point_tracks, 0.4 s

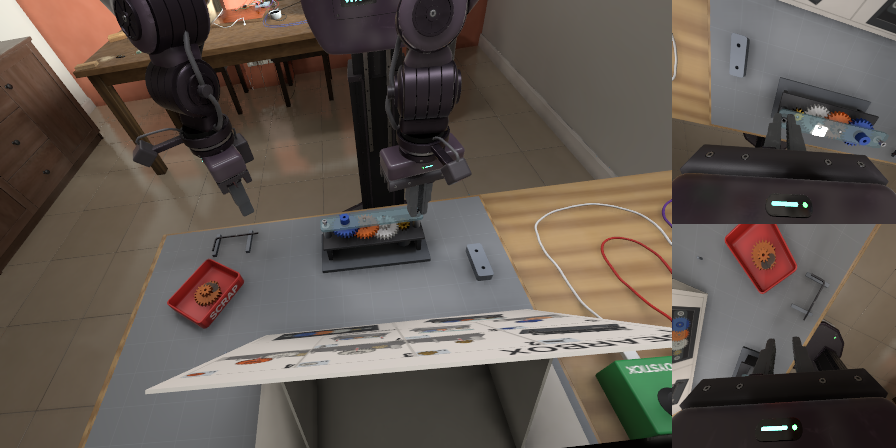R -161 -37 562, 14 65 75, -53 -59 61, 24. L 138 -29 552, 14 65 75, -97 25 -4, 7. Base. Camera 523, -14 -65 -74
0: (212.5, 143.6, 0.473)
1: (246.2, 208.8, 0.548)
2: (237.2, 194.8, 0.575)
10: (420.5, 147.8, 0.462)
11: (408.6, 208.0, 0.552)
12: (423.9, 204.1, 0.553)
base: (0.000, 0.000, 0.000)

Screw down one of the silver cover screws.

0: (212.5, 143.8, 0.473)
1: (246.1, 209.0, 0.549)
2: (237.1, 195.0, 0.575)
10: (419.9, 147.6, 0.462)
11: (403.7, 209.0, 0.551)
12: (427.5, 202.9, 0.553)
